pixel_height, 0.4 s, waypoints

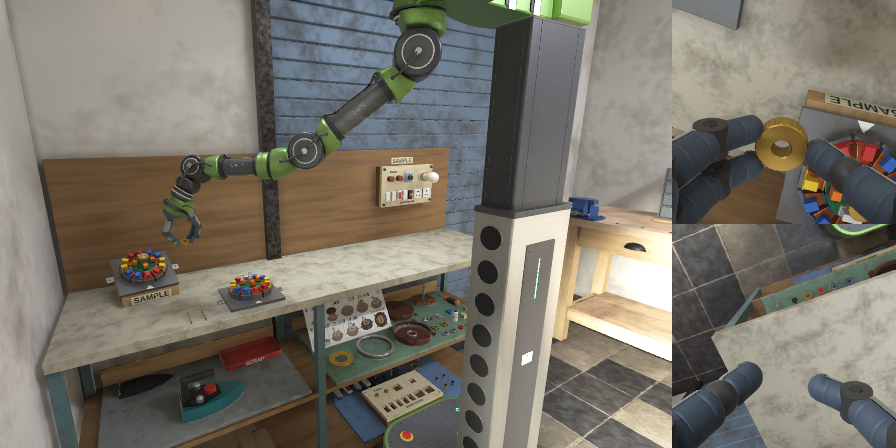R 729 200 1521, 0 100 0, -96 0 -26, 66, tips 0 -21 146, 12 104 128, -12 21 147. L -488 312 1107, -8 96 28, -74 13 -66, 22, tips 0 20 145, 12 -20 146, -12 -19 146. Base. Camera 519, 0 23 97, 100 1 0

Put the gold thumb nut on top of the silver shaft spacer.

R508184319500500500499t500500500i500500500m500500500 L187247171555416507485t500495499i500506498m500503499 B500500500
